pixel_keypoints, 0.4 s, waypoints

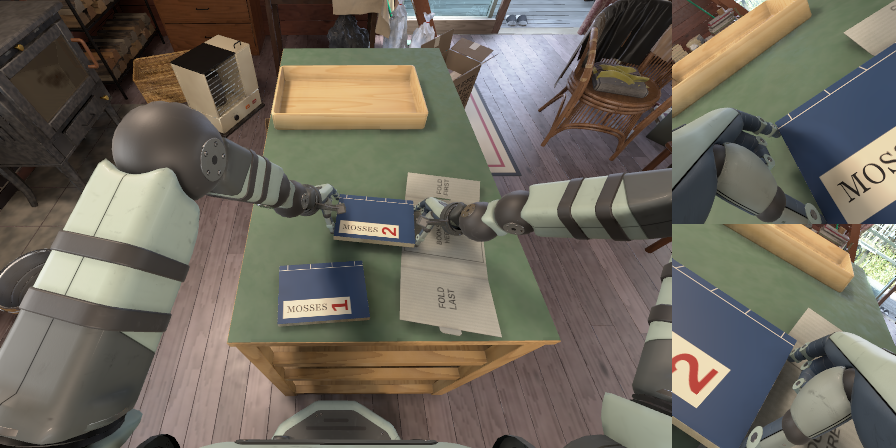R 190 2 734, -37 50 78, 12 -81 58, 61, tips 11 -10 103, 12 89 104, 5 37 63, -8 34 56. L -2 -27 755, 36 57 74, -10 81 -57, 61, tips 11 11 103, 13 -89 104, 5 -37 63, -9 -33 55. Base. Head 0 54. Camera 1458, 0 -58 -81

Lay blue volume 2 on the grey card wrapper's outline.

R661469480622530485619492480t512501501i501501500m500500501r500500500 L528441488542508492543471487t514499500i502499501m500500501r500500501 B500500500
